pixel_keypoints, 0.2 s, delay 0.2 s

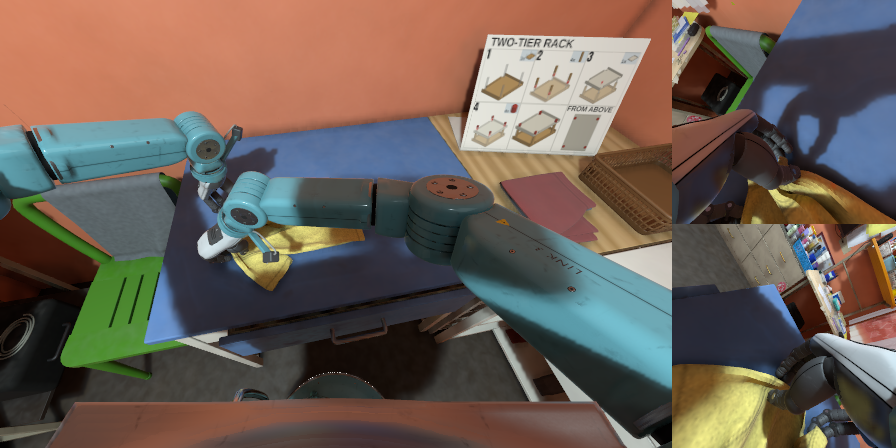R -230 67 548, -1 32 95, -96 26 -10, 21, tips 15 29 124, 21 65 125, 4 65 125. L -247 -38 618, 44 56 71, 89 -16 -42, 21, tips 15 -29 125, 21 -65 125, 4 -65 126. Base. Head 0 55. Camera 1289, 0 -57 -82

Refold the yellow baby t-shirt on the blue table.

R371522497406539499385547496t500497500i500502500m500502500 L362425495409473494394478498t500503500i500497500m500497500 B500500500
